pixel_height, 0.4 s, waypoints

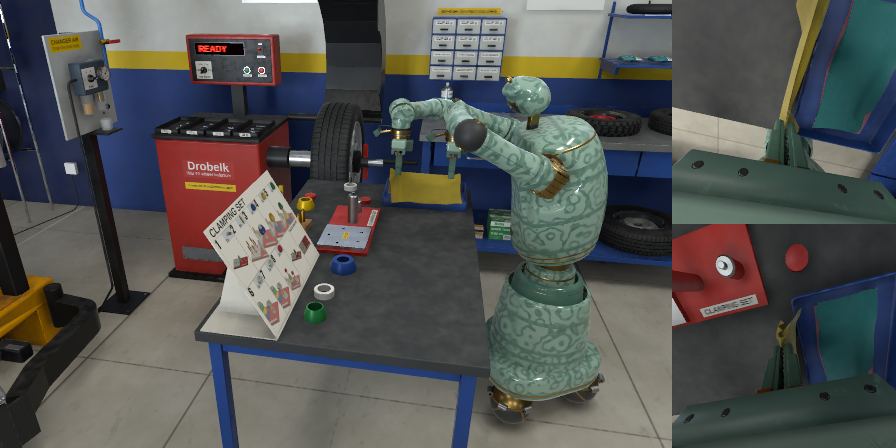R 219 574 1710, -2 100 -6, 21 6 98, 3. L 399 575 1669, -2 100 -7, 21 7 97, 3. Base. Camera 723, 0 41 91, 100 1 0

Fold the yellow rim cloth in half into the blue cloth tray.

R397170149500500500502 L450174148500500500498 B500500500
